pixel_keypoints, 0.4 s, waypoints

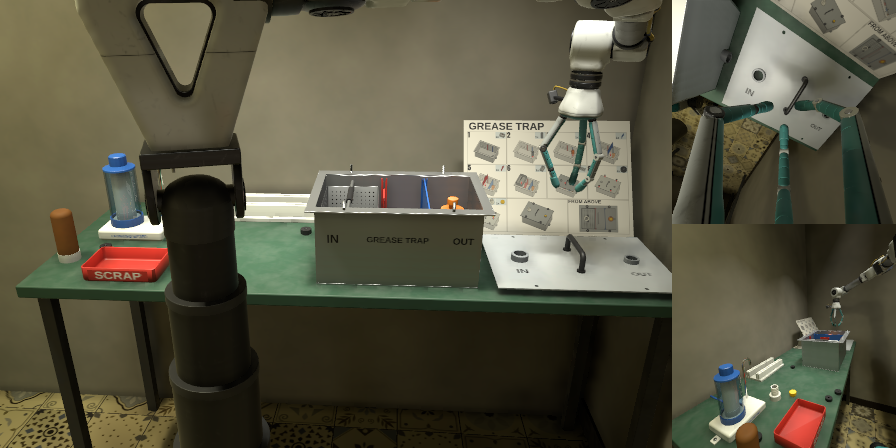R 499 -88 1243, 0 92 39, 100 3 -8, 38, tips 0 -25 199, 22 13 199, -22 13 199. Base. Camera 610, -1 -92 -39

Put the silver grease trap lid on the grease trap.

R751423529731500528754501528t500500500i500500500m500500500 B500500500
